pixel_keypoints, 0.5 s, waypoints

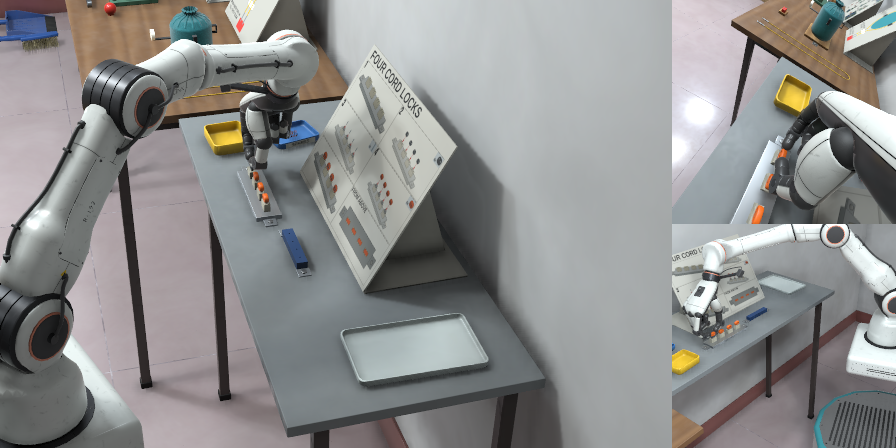R -164 -117 2085, -10 91 41, -27 -42 87, 4, tips 25 48 155, 25 84 157, 9 62 97, -14 59 86, -31 57 79. Base. Camera 1077, 1 -84 -55

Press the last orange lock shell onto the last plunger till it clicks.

R412327498417414502416409499t500502499i500499499m500500500r500500500l501500500
